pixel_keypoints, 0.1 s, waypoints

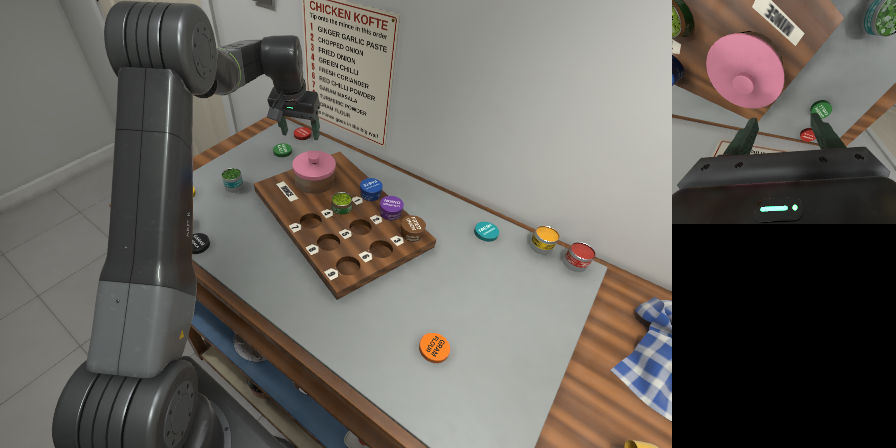R -91 -235 1001, 8 49 87, -96 -19 19, 74. Base. Camera 701, 0 -70 -71

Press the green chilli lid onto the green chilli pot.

R438297583462353574431345573 B501500500
